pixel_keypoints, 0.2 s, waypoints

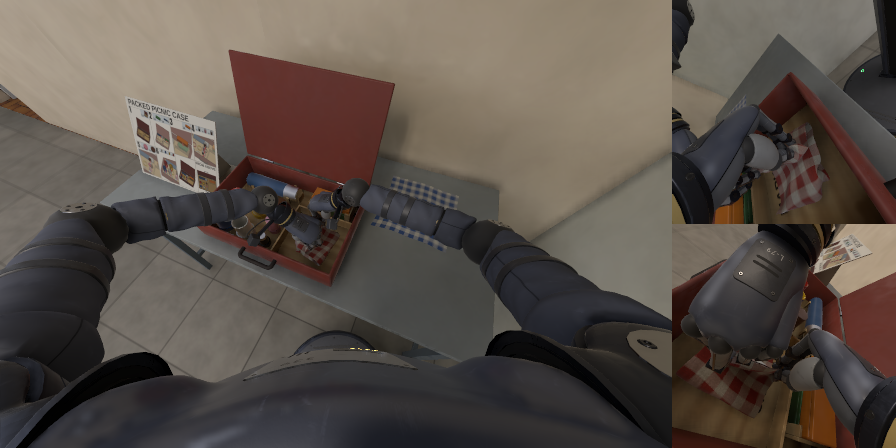R -51 -11 762, -2 52 86, -89 -39 22, 0, tips 15 41 125, 25 50 126, 6 49 126, -10 43 56, -22 42 51. L -80 67 722, 8 42 91, -92 -33 23, 0, tips 14 -36 125, 25 -48 125, 6 -49 125, -10 -43 56, -22 -42 51. Base. Head -3 58. Camera 727, 0 -53 -85

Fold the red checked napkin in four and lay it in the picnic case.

R478464521483496519477493519t504536481i493482491m498481488r500500500l500500500 L463508520467528517473531517t506462481i494516492m499516490r500500500l500500500 E500499
